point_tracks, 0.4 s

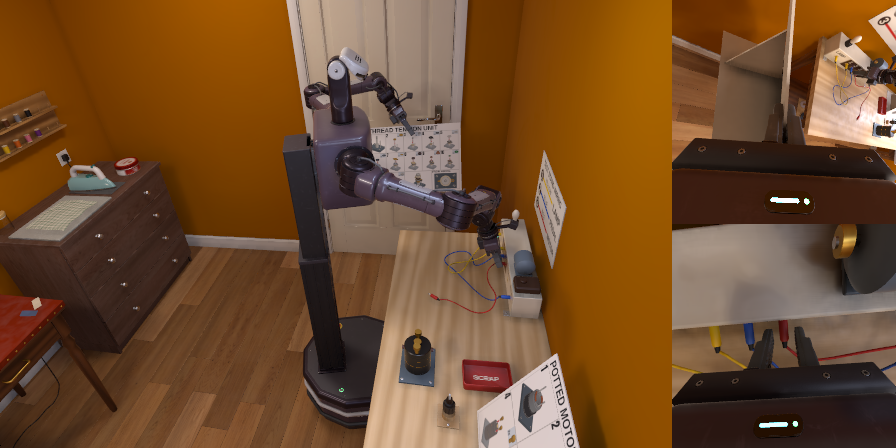R 582 132 1545, 43 79 44, -22 57 -79, 26. L 341 -411 1949, 56 83 0, -13 8 -99, 3. Base. Camera 1095, -11 -82 -56
0: (488.5, 234.0, 1.492)
1: (497.2, 256.0, 1.564)
2: (498.2, 264.2, 1.527)
10: (395.7, 109.9, 1.949)
11: (410.7, 131.6, 1.937)
12: (410.5, 132.2, 1.960)
base: (0.000, 0.000, 0.000)

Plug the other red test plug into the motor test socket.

0: (477.0, 225.7, 1.474)
1: (485.7, 247.4, 1.550)
2: (487.7, 256.2, 1.509)
10: (395.8, 109.8, 1.949)
11: (410.8, 131.5, 1.938)
12: (410.7, 132.0, 1.958)
